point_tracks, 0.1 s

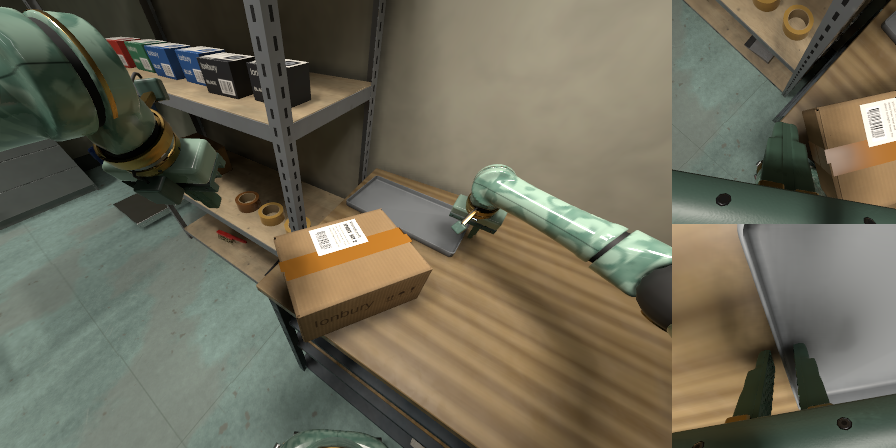R 376 22 650, 20 50 84, -78 -44 45, 20. L -203 -39 366, 2 34 94, 100 4 -4, 0. Base. Head 3 45. Camera 498, 0 -71 -71
0: (478.8, 207.5, 0.548)
1: (472.0, 233.7, 0.641)
2: (457.8, 227.5, 0.658)
10: (152.5, 152.1, 0.253)
11: (216.6, 199.1, 0.365)
12: (204.6, 198.6, 0.366)
base: (0.000, 0.000, 0.000)
head: (0.053, 0.786)

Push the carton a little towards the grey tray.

0: (481.6, 202.5, 0.538)
1: (474.3, 229.8, 0.630)
2: (459.8, 223.7, 0.648)
10: (152.6, 152.0, 0.253)
11: (216.6, 199.1, 0.365)
12: (204.6, 198.6, 0.366)
